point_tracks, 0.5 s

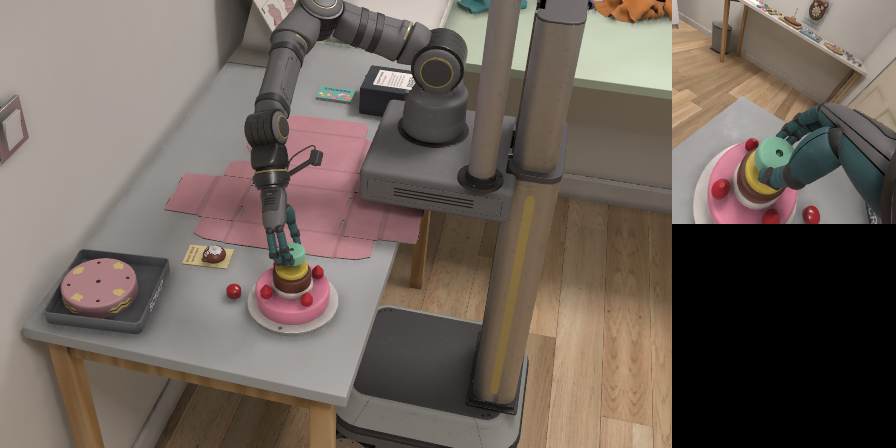R -77 47 1528, 32 79 52, -26 60 -76, 38, tips 13 13 105, 18 63 106, 4 65 105. Base. Camera 1120, 1 -78 -62
0: (266.6, 194.2, 1.466)
1: (295.9, 239.4, 1.550)
2: (286.0, 260.0, 1.506)
3: (0.013, 0.013, 0.105)
4: (0.018, 0.063, 0.106)
5: (0.004, 0.065, 0.105)
base: (0.000, 0.000, 0.000)

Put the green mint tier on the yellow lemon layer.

0: (266.9, 201.4, 1.475)
1: (296.0, 245.8, 1.560)
2: (286.2, 266.6, 1.516)
3: (0.013, 0.012, 0.105)
4: (0.018, 0.064, 0.106)
5: (0.004, 0.066, 0.105)
